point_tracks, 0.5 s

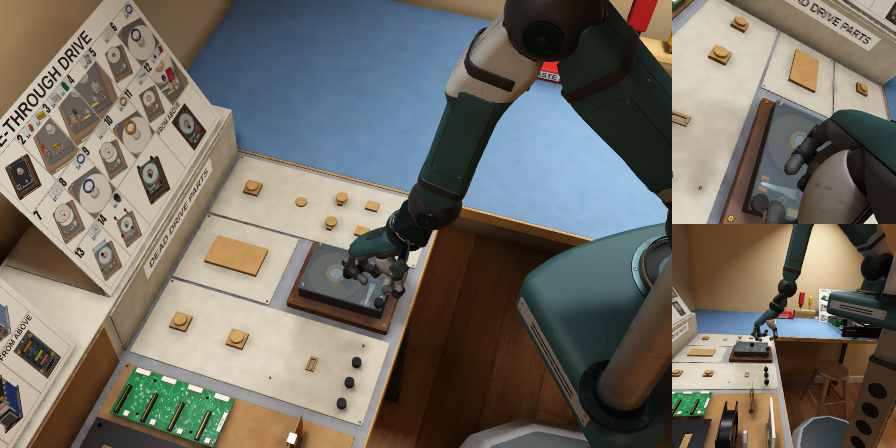R 66 107 1268, 12 79 60, -78 -31 55, 18, tips 17 24 107, 17 70 108, 6 44 74. Base. Camera 1145, 0 -62 -79
0: (368.4, 230.9, 1.196)
1: (384.7, 292.7, 1.257)
2: (366.0, 284.5, 1.278)
3: (0.017, 0.024, 0.107)
4: (0.017, 0.070, 0.108)
5: (0.006, 0.044, 0.074)
base: (0.000, 0.000, 0.000)

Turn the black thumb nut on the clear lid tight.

0: (370.5, 267.7, 1.162)
1: (385.8, 289.6, 1.272)
2: (368.6, 292.6, 1.273)
3: (0.017, 0.029, 0.106)
4: (0.018, 0.063, 0.107)
